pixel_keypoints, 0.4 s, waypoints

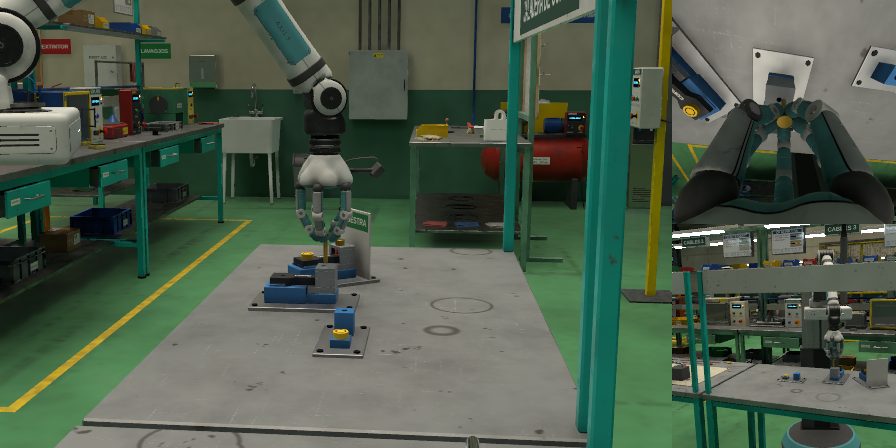R -20 17 1666, 0 99 16, -79 10 -61, 13, tips 0 -15 147, 15 -5 147, 9 12 147, -8 12 148, -13 -5 146. Base. Camera 432, 0 -99 -16

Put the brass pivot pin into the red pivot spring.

R486427507490521504482522509t500520488i472508481m485476481r518478482l523508483 B500500500
